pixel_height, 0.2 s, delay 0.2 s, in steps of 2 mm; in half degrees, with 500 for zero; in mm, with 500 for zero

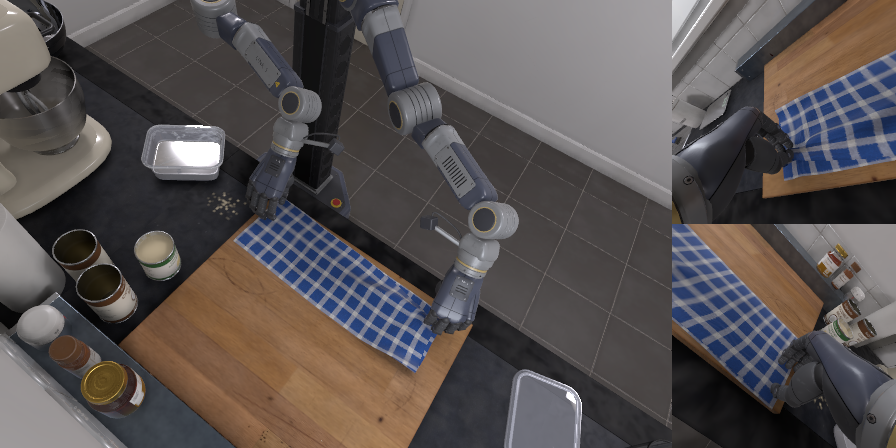R -39 800 555, -1 100 -2, -44 -2 -90, 32, tips 15 23 125, 21 70 125, 4 70 125, -12 71 122, -28 72 109. L 288 792 306, -2 100 -4, 39 4 92, 0, tips 15 -39 124, 21 -54 126, 4 -51 125, -13 -47 122, -27 -49 110. Camera 1754, 10 83 54, 99 -12 0

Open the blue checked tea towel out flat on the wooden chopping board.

R275206478498500501501t501500499i500500500m500500500r500500500l500500500 L433315496499500499500t502482493i499513495m501505498r500500500l500499500
